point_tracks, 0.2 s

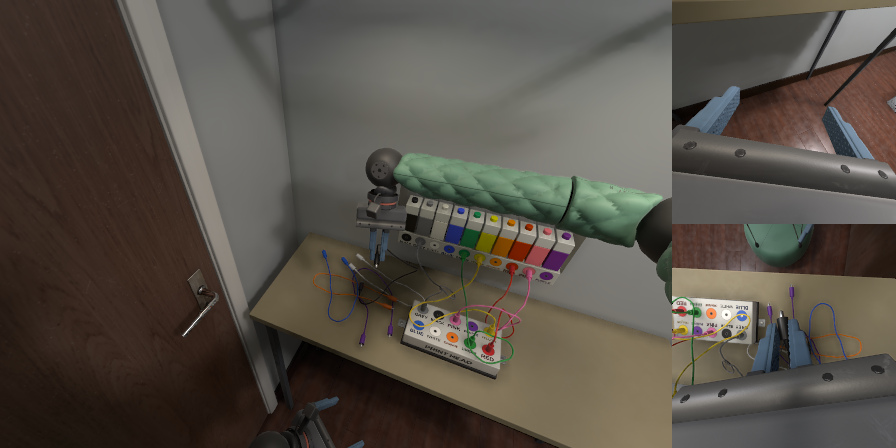R 99 74 771, -5 95 31, -99 -8 10, 13. L 22 476 765, 74 8 67, 52 55 -65, 100. Base. Camera 1673, 0 -76 -65
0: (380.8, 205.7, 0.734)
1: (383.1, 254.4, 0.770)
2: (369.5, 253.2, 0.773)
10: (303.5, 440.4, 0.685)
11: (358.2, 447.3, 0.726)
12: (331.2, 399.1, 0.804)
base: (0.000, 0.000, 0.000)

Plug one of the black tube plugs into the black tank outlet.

0: (376.3, 186.6, 0.700)
1: (370.8, 238.2, 0.737)
2: (362.5, 235.9, 0.742)
10: (303.5, 440.6, 0.685)
11: (358.3, 447.5, 0.726)
12: (331.2, 399.2, 0.804)
base: (0.000, 0.000, 0.001)
